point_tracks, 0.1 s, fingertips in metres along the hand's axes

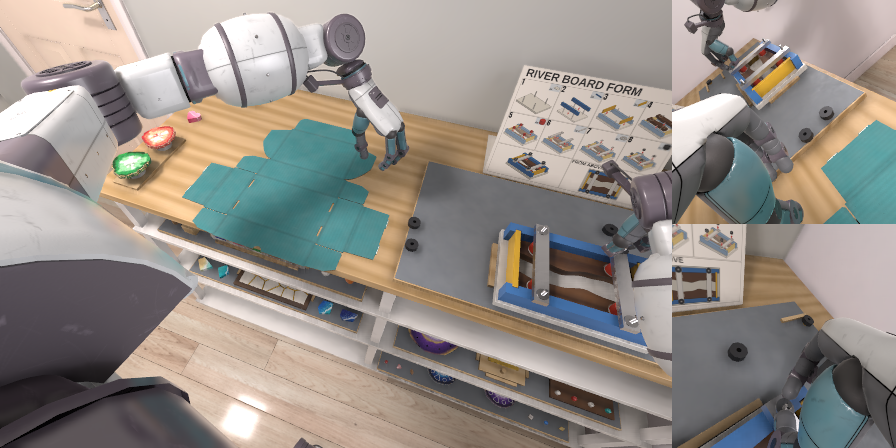R 596 56 682, -1 58 81, 98 -16 13, 5, tips 24 39 133, 27 75 136, 9 55 85. L 91 -157 769, 0 59 81, -84 -44 32, 34, tips 21 -31 154, 30 -85 155, 5 -85 155. Base. Camera 676, 0 -59 -81
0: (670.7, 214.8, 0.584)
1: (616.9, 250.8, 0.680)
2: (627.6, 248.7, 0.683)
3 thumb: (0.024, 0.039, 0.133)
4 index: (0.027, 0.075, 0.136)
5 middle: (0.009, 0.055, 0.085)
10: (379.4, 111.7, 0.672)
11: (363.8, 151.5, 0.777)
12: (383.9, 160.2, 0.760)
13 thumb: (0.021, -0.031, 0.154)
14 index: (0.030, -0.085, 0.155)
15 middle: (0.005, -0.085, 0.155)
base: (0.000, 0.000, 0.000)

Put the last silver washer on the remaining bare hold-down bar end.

0: (668.1, 216.9, 0.589)
1: (616.1, 252.1, 0.685)
2: (624.5, 250.5, 0.688)
3 thumb: (0.024, 0.042, 0.132)
4 index: (0.027, 0.072, 0.135)
5 middle: (0.009, 0.055, 0.084)
10: (379.4, 111.7, 0.672)
11: (363.7, 151.5, 0.777)
12: (384.0, 160.2, 0.760)
13 thumb: (0.021, -0.030, 0.154)
